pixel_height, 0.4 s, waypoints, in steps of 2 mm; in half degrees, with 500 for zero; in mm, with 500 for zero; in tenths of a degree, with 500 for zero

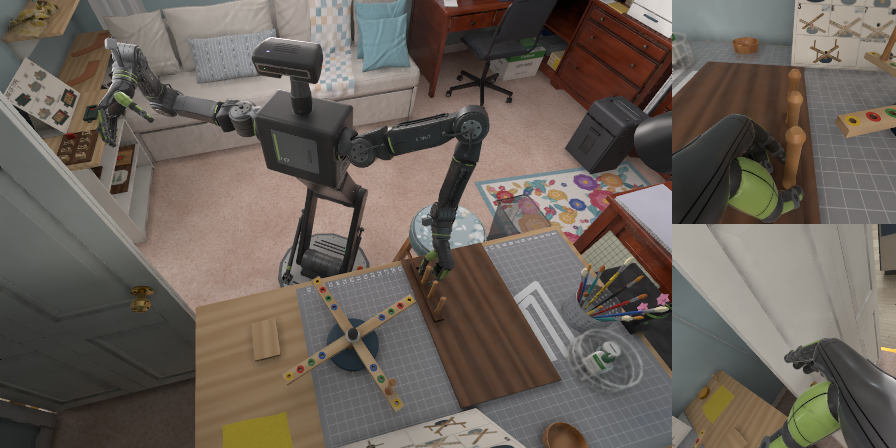R -572 583 770, 55 49 -68, -81 13 -57, 96, tips 15 -12 123, 21 106 124, 4 106 125, -13 107 122, -28 104 102. L 269 1044 559, -51 79 -34, -55 1 84, 16, tips 15 -25 124, 15 -68 126, 6 -43 74, -10 -40 66, -21 -39 59. Base. Camera 1970, -2 80 60, 100 3 0

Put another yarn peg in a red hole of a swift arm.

R128128693 L426277463500500500490t499493500i500510500m500500500r500500500l500500499 B500500500
